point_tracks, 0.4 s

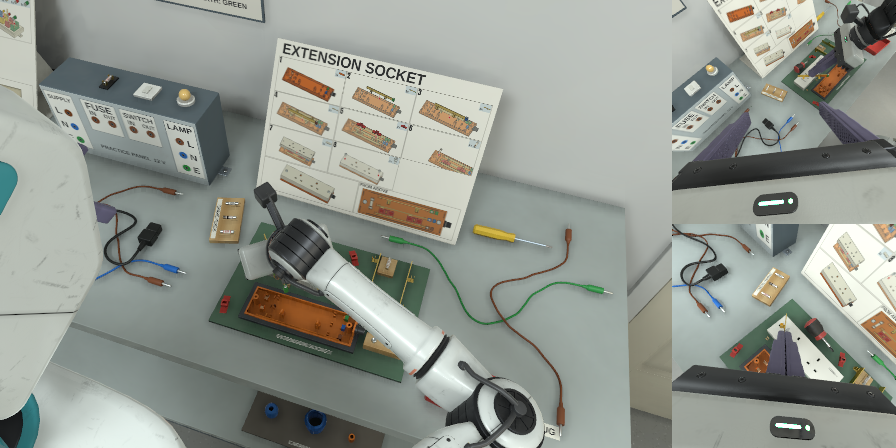R -107 51 908, -24 8 97, 93 -28 25, 0. L -349 -61 749, 53 22 82, 52 68 -52, 128. Camera 821, 3 -63 -78
0: (282.6, 250.9, 0.792)
1: (266.7, 254.5, 0.905)
2: (278.0, 251.0, 0.911)
10: (-0.6, 151.4, 0.651)
11: (103.7, 214.8, 0.711)
12: (74.2, 148.2, 0.788)

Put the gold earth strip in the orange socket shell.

0: (323.3, 260.5, 0.786)
1: (286.6, 274.7, 0.883)
2: (294.7, 267.2, 0.893)
10: (-0.5, 151.5, 0.651)
11: (103.7, 214.9, 0.711)
12: (74.2, 148.3, 0.788)
